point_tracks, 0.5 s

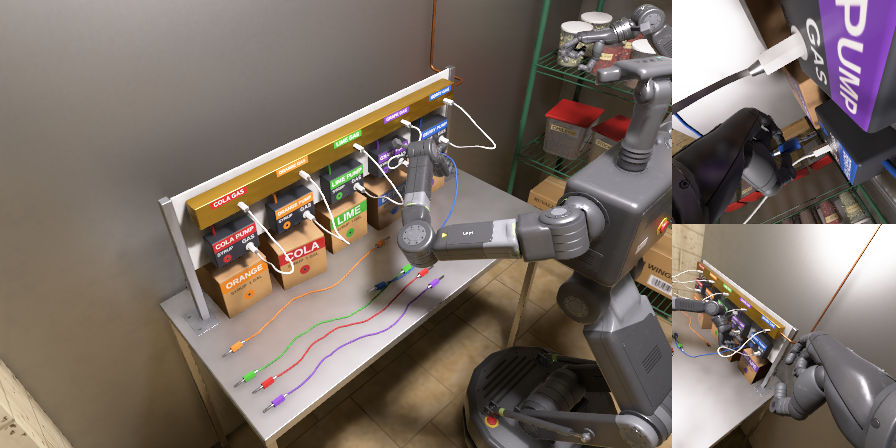R 691 -461 1486, -40 77 50, -89 -46 0, 18, tips 17 24 106, 17 70 108, 6 44 74, -10 40 66, -21 39 59. L 352 -227 1622, 60 -51 61, -1 -77 -63, 4, tips 18 -33 106, 19 -59 108, 7 -45 63, -10 -43 56, -22 -42 51. Base. Camera 1103, -6 -76 -64
0: (596.8, 27.1, 1.426)
1: (575.6, 69.3, 1.486)
2: (564.2, 63.4, 1.486)
3: (0.017, 0.024, 0.106)
4: (0.017, 0.070, 0.108)
5: (0.006, 0.044, 0.074)
6: (-0.010, 0.040, 0.066)
7: (-0.021, 0.039, 0.059)
10: (426.2, 169.0, 1.548)
11: (445.0, 149.0, 1.614)
12: (444.1, 155.6, 1.629)
13: (0.018, -0.033, 0.106)
14: (0.019, -0.059, 0.108)
15: (0.007, -0.045, 0.063)
16: (-0.010, -0.043, 0.056)
17: (-0.022, -0.042, 0.051)
base: (0.000, 0.000, 0.000)

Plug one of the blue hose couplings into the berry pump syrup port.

0: (596.7, 27.1, 1.426)
1: (575.6, 69.4, 1.486)
2: (564.1, 63.4, 1.486)
4: (0.017, 0.071, 0.107)
6: (-0.010, 0.040, 0.065)
7: (-0.022, 0.039, 0.059)
10: (423.0, 167.1, 1.556)
11: (441.8, 147.9, 1.623)
12: (441.0, 153.3, 1.636)
13: (0.019, -0.038, 0.103)
14: (0.020, -0.052, 0.105)
16: (-0.010, -0.044, 0.055)
17: (-0.021, -0.042, 0.051)
